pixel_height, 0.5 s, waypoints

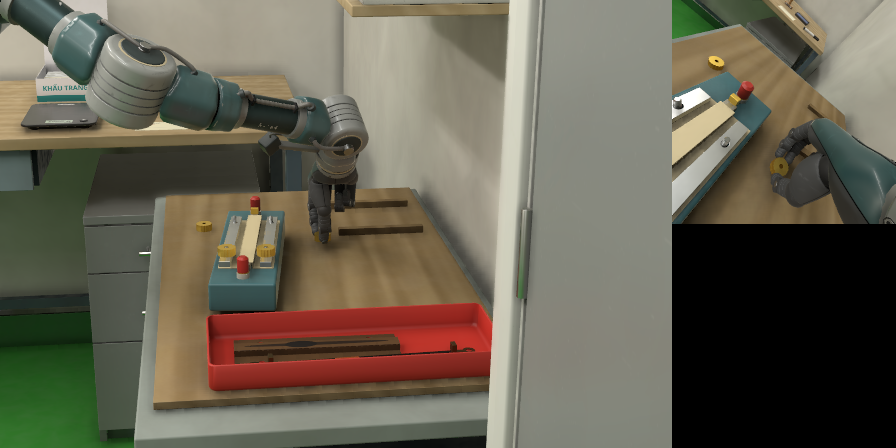R -19 583 1669, 0 100 0, -11 0 99, 19, tips 15 31 123, 24 65 124, 6 65 124, -10 40 60, -21 40 54. Base. Camera 623, 0 32 95, 100 0 0

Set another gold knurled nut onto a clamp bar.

R322223052500500500485t501506499i500499500m500497500r500501497l500501498 B500500500
